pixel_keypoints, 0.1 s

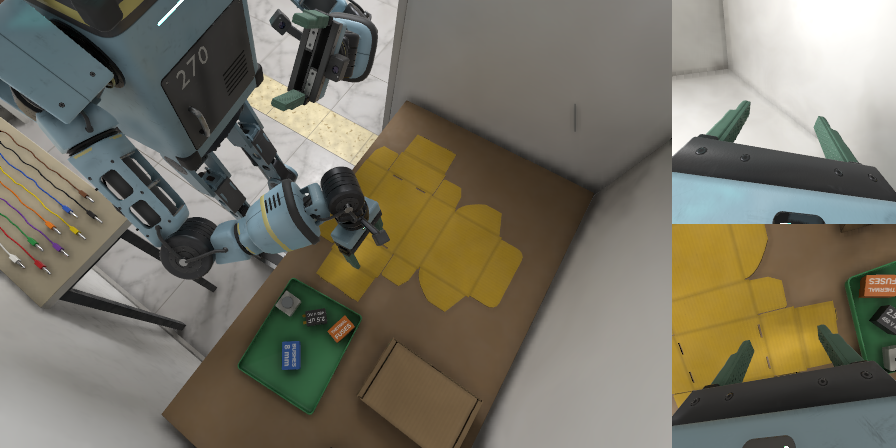R 72 52 819, 29 53 79, -58 76 -30, 90. L -55 -198 443, -27 47 -84, -34 77 54, 90. Base. Camera 876, -4 -39 -92

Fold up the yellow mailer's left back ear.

R517490500 L497246505467315490502184506 B500500500
